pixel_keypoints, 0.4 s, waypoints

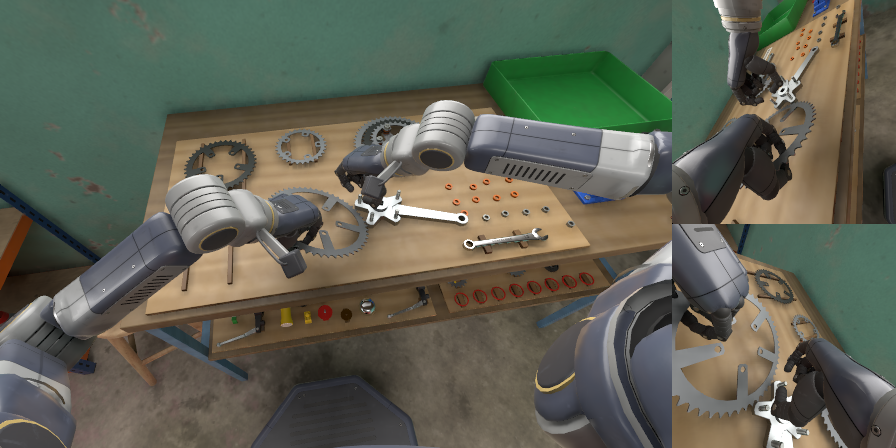R 45 -53 605, 0 56 83, -72 -58 39, 13, tips 17 28 107, 18 67 108, 6 44 71, -10 40 65, -21 39 58. L -59 38 557, 1 55 83, -63 65 -43, 0, tips 16 -40 106, 20 -50 107, 7 -45 63, -10 -43 56, -22 -42 51. Base. Camera 540, 0 -56 -83

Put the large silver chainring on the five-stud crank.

R511390489517466490501451490t500497499i500502499m500500504r500500501l500500501 L449496509455559506461546508t502489494i501508494m500499499r500499499l500500499 B500500500
